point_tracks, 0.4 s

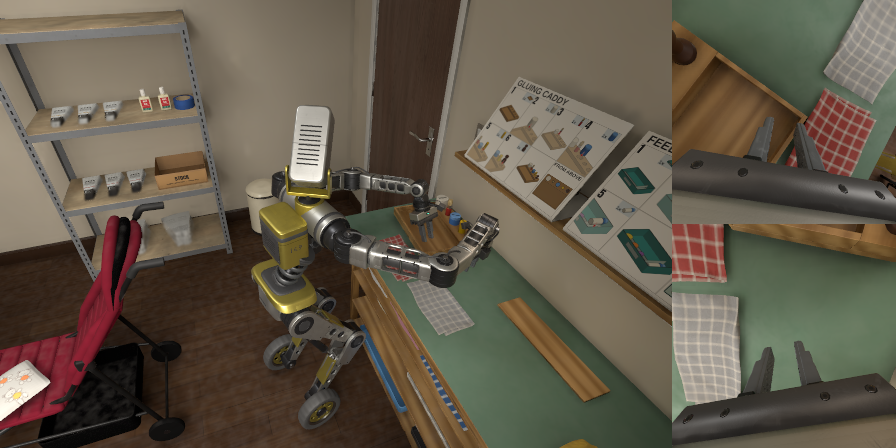R 497 156 1470, -7 75 66, 80 -35 48, 29. L 371 53 1601, 23 92 31, -80 36 -48, 29. Base. Camera 1093, 0 -80 -60
0: (478.1, 241.8, 1.391)
1: (464.0, 267.6, 1.458)
2: (472.4, 262.2, 1.482)
10: (421.8, 208.4, 1.564)
11: (422.3, 238.4, 1.589)
12: (430.6, 233.8, 1.613)
base: (0.000, 0.000, 0.000)

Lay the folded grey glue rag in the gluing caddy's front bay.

0: (477.9, 241.5, 1.392)
1: (463.9, 267.3, 1.459)
2: (472.3, 262.0, 1.483)
10: (421.7, 208.4, 1.565)
11: (422.2, 238.3, 1.590)
12: (430.6, 233.8, 1.613)
base: (0.000, 0.000, -0.169)
